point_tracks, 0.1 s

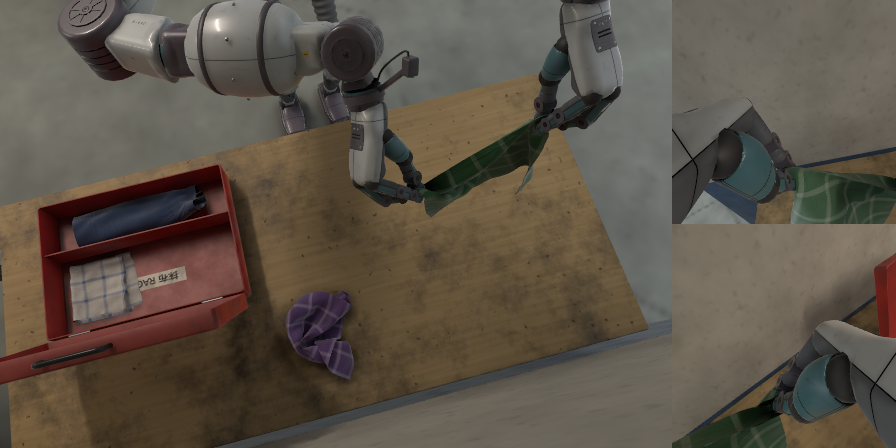R 130 -58 846, 69 43 58, -51 86 -3, 0, tips 22 52 154, 30 65 156, 6 61 153. L 314 -155 741, -11 46 88, -48 -80 36, 0, tips 21 -50 153, 30 -64 155, 5 -57 152. Base. Camera 2020, -4 -29 -96
0: (365.7, 152.3, 0.777)
1: (415.2, 183.6, 0.847)
2: (409.2, 193.7, 0.846)
3: (0.022, 0.052, 0.154)
4: (0.030, 0.065, 0.156)
5: (0.006, 0.061, 0.153)
10: (592.4, 57.1, 0.635)
11: (542.9, 113.3, 0.744)
12: (551.4, 123.1, 0.737)
13: (0.021, -0.050, 0.153)
14: (0.030, -0.064, 0.155)
15: (0.005, -0.057, 0.152)
base: (0.000, 0.000, 0.000)

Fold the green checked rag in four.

0: (371.9, 149.4, 0.803)
1: (421.8, 182.2, 0.867)
2: (415.8, 192.1, 0.866)
3: (0.025, 0.085, 0.138)
4: (0.028, 0.040, 0.145)
5: (0.007, 0.054, 0.149)
10: (587.9, 54.3, 0.627)
11: (541.5, 111.6, 0.737)
12: (550.8, 121.1, 0.729)
13: (0.026, -0.083, 0.138)
14: (0.029, -0.039, 0.144)
15: (0.006, -0.051, 0.149)
